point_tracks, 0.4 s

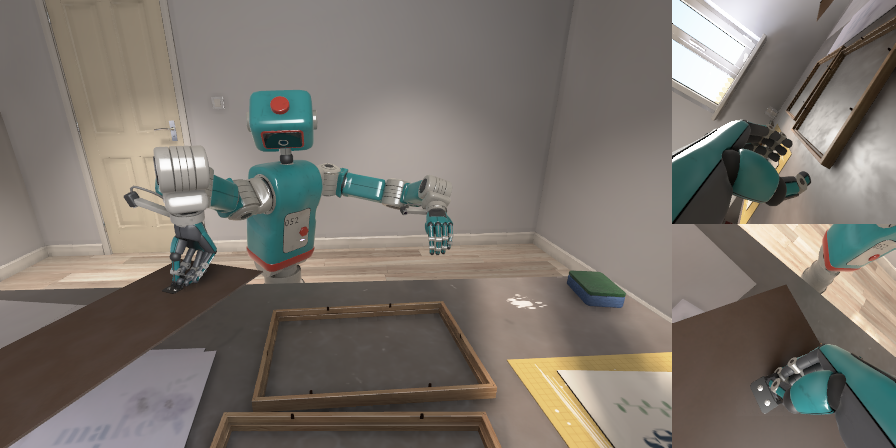R -228 80 492, -26 95 -18, 21 23 95, 0, tips 12 30 80, 13 31 82, 3 26 79, -8 27 78, -17 30 72. L 198 54 696, -4 99 -10, 18 10 98, 27, tips 10 -12 82, 13 -49 83, 2 -49 82, -8 -49 81, -18 -50 72. Camera 385, -3 -95 -32
0: (204.3, 200.7, 0.513)
1: (172.9, 278.1, 0.482)
2: (181.8, 279.1, 0.501)
3: (0.012, 0.030, 0.080)
4: (0.013, 0.031, 0.082)
5: (0.003, 0.026, 0.079)
6: (-0.008, 0.027, 0.078)
7: (-0.017, 0.030, 0.072)
10: (432.8, 191.7, 0.708)
11: (430.8, 249.8, 0.719)
12: (433.0, 249.1, 0.674)
13: (0.010, -0.012, 0.082)
14: (0.013, -0.049, 0.083)
15: (0.002, -0.049, 0.082)
16: (-0.008, -0.049, 0.081)
17: (-0.018, -0.050, 0.072)

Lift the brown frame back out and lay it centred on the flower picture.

0: (178.7, 226.1, 0.509)
1: (143.2, 305.8, 0.462)
2: (149.4, 306.7, 0.481)
3: (0.009, 0.055, 0.062)
4: (0.012, 0.012, 0.070)
5: (0.004, 0.024, 0.077)
6: (-0.006, 0.022, 0.075)
10: (432.9, 191.7, 0.708)
11: (430.8, 249.8, 0.719)
12: (433.1, 249.2, 0.674)
